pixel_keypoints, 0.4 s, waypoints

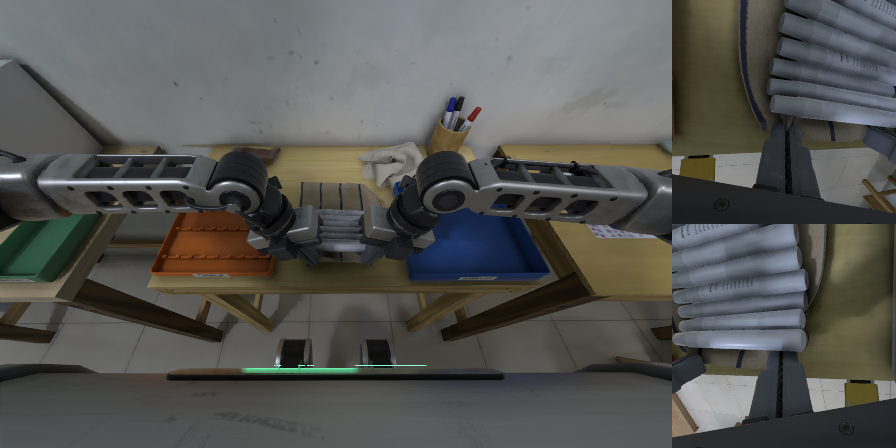R 64 64 440, -35 56 76, 94 19 29, 2. L -47 66 439, 35 56 75, 94 -20 -29, 2. Base. Head 0 56. Camera 441, 0 -56 -83

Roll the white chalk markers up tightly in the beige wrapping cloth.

R566476506528536493535537490 L442475508481535490469539495 B500500500 E499499
